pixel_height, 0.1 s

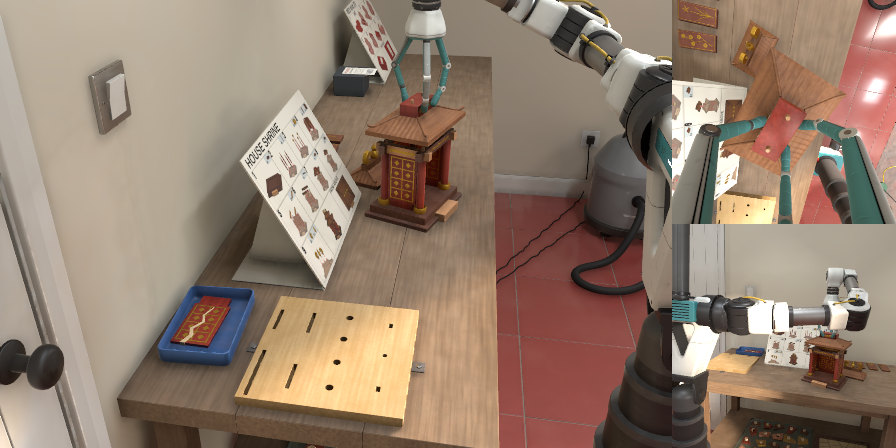R 182 481 1410, 0 100 1, 86 0 -51, 48, tips 0 -36 202, 23 16 202, -22 16 201. Base. Camera 724, -1 49 87, 100 2 0

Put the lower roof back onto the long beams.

R420107231499500500485t500514498i499491499m500491499 B500500500
